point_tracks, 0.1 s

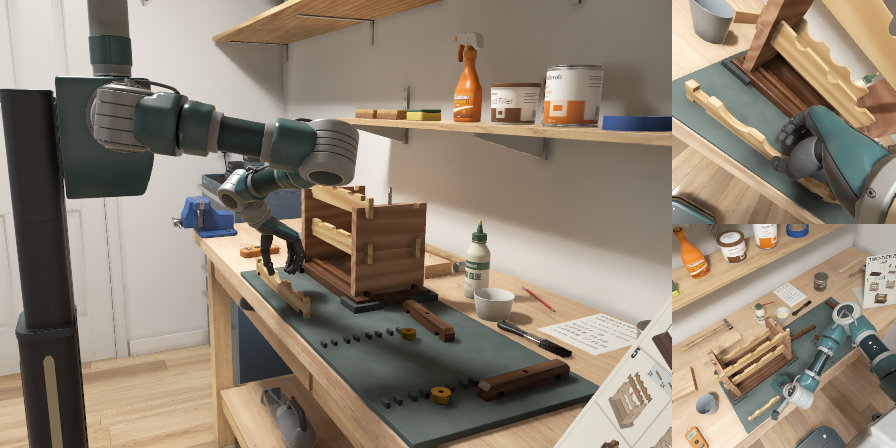R -132 105 1315, -2 98 21, 85 -9 52, 26, tips 15 26 125, 21 68 126, 4 67 125, -13 68 121, -27 70 109. Base. Camera 448, 1 -98 -21
0: (278.6, 217.6, 1.290)
1: (269.8, 268.9, 1.303)
2: (287.6, 266.2, 1.327)
3: (0.015, 0.026, 0.125)
4: (0.021, 0.068, 0.126)
5: (0.004, 0.067, 0.125)
6: (-0.013, 0.068, 0.121)
7: (-0.027, 0.070, 0.109)
base: (0.000, 0.000, 0.000)

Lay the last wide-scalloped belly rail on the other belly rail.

0: (278.8, 221.5, 1.292)
1: (270.2, 272.7, 1.304)
2: (287.9, 270.0, 1.328)
6: (-0.013, 0.067, 0.121)
7: (-0.027, 0.070, 0.110)
